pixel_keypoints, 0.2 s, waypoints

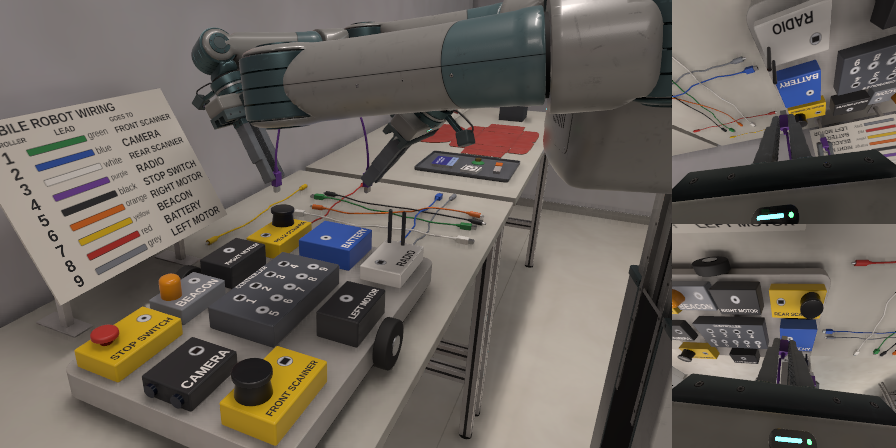R -123 -97 1057, 43 90 6, 57 -33 75, 16. L 70 -92 1045, -50 59 63, -57 32 -76, 16. Base. Camera 542, 0 -92 -39

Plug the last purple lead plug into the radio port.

R409341501432427506439423495 L572363501532430506537426495 B468527549
